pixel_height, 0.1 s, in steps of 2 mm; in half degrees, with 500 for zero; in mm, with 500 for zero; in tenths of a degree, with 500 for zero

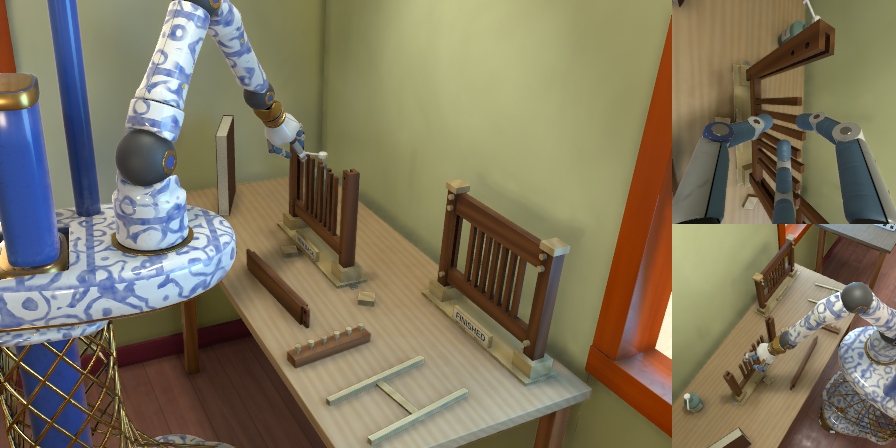R -81 651 1769, 33 76 56, 93 -36 -5, 31, tips 0 -23 147, 21 12 147, -20 11 147. Base. Camera 1635, 2 44 90, 100 -4 0

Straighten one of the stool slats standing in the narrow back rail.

R297148495483494505499t500501500i500500500m501500500 B500500500
